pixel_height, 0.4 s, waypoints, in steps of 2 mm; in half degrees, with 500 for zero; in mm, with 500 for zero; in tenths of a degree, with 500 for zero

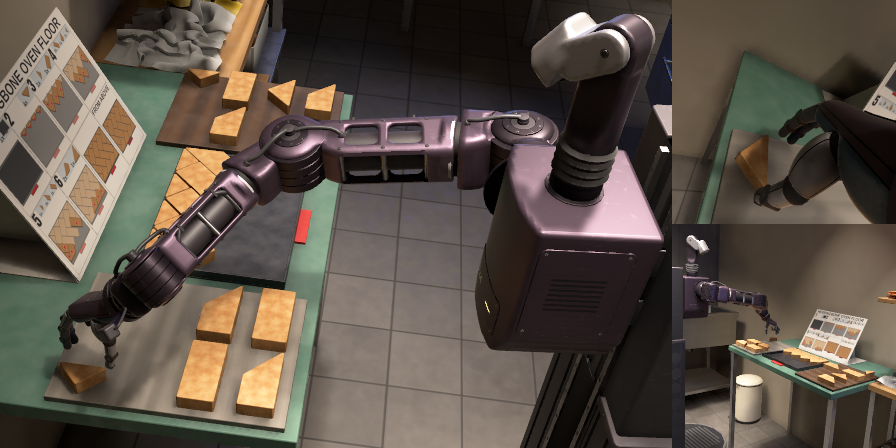R -267 1000 849, -6 99 -10, -87 0 50, 59, tips 13 4 105, 20 75 105, 5 75 105, -8 34 56, -18 33 50. Base. Camera 1876, 5 65 76, 100 -8 0

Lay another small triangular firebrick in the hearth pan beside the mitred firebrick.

R072353438501500499501t500500500i500500500m500500500r499500500l500500500 B500500500
